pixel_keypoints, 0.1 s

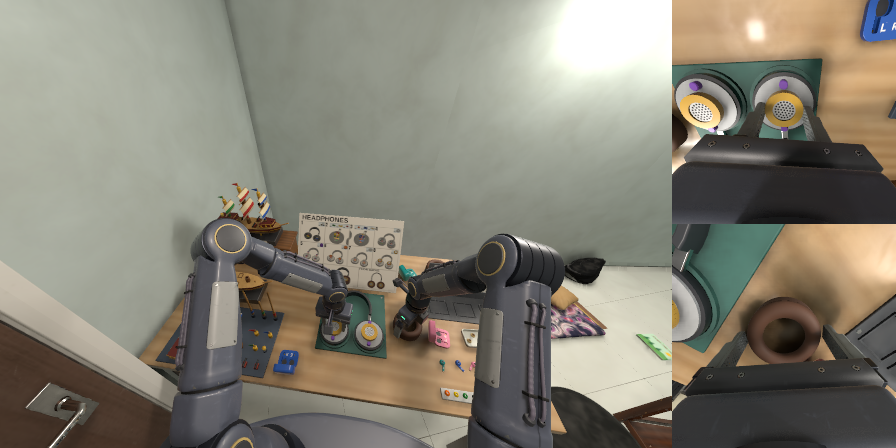R 258 358 803, 0 78 63, 79 -39 47, 110. L -5 347 768, 1 78 63, -97 -16 21, 53. Base. Camera 808, 0 -78 -63

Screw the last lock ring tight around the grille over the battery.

R578621504558664504581632504 L497620500488646498507652501 B500500500
